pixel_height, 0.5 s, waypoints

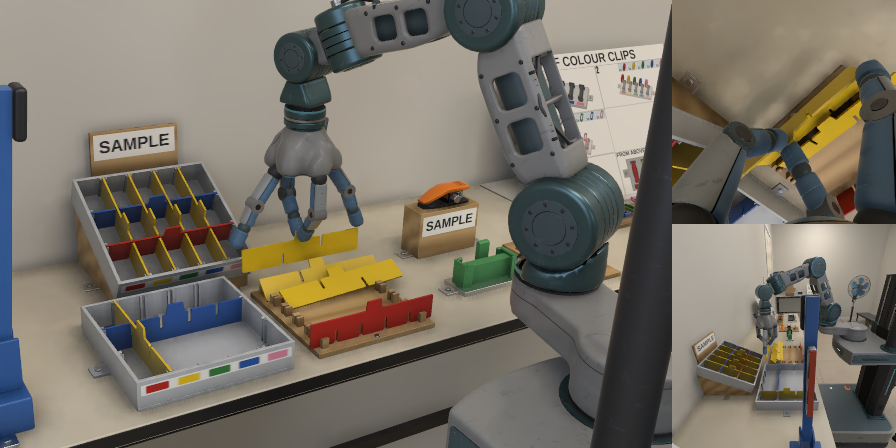R -27 543 1272, 0 100 0, 52 0 -85, 0, tips 0 -8 157, 98 0 156, 0 8 157, -104 0 153. Camera 636, 2 39 92, 100 -5 0

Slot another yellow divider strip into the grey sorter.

R286211128500522500500t500512493i499500500m500483489r501500500
